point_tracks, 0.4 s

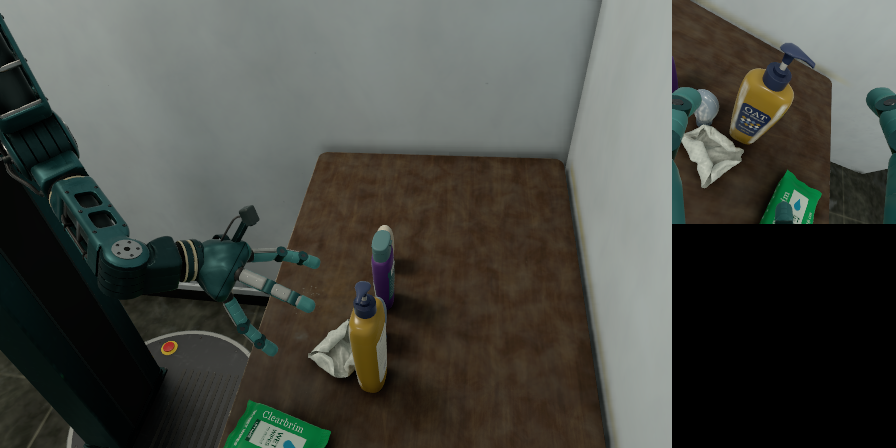R -60 118 829, 87 46 14, -26 69 -68, 148, tips 0 -84 153, 73 42 153, -73 42 153. Camera 872, -11 -72 -69
0: (220.4, 266.1, 0.812)
1: (310.4, 261.2, 0.886)
2: (275.2, 351.1, 0.772)
3: (0.000, -0.084, 0.153)
4: (0.073, 0.042, 0.153)
5: (-0.073, 0.042, 0.153)

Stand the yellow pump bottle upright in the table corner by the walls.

0: (226.3, 282.3, 0.837)
1: (313.3, 276.4, 0.911)
2: (279.6, 365.6, 0.797)
